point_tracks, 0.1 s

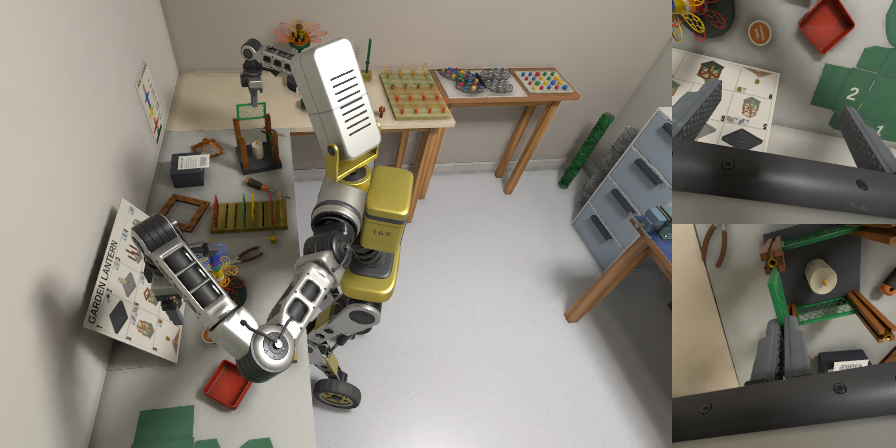R -314 -466 1568, -10 67 74, 32 73 -61, 4. L -335 154 883, -6 65 76, 13 76 -64, 110. Base. Camera 1925, 5 -65 -76
0: (251.9, 72.7, 1.479)
1: (252.7, 100.3, 1.575)
2: (253.9, 103.6, 1.561)
10: (166.3, 262.3, 0.792)
11: (177.0, 321.6, 0.841)
12: (183.7, 269.3, 0.924)
base: (0.000, 0.000, 0.000)

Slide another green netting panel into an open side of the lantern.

0: (251.9, 73.2, 1.480)
1: (252.9, 101.0, 1.575)
2: (253.9, 103.8, 1.563)
10: (166.3, 262.4, 0.792)
11: (177.1, 321.7, 0.841)
12: (183.7, 269.4, 0.924)
